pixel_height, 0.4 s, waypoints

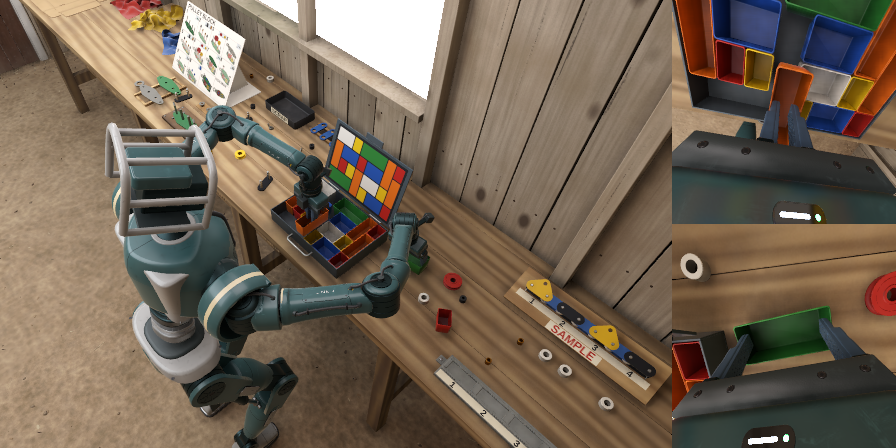R 240 1233 907, 20 96 22, 76 -1 -65, 93. L -66 1173 1003, 0 100 0, 68 0 -73, 13. Base. Camera 1274, 1 77 64, 100 -1 0

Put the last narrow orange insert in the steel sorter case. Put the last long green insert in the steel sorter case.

R409252041500498500503 L311215100500500500503 B500500500
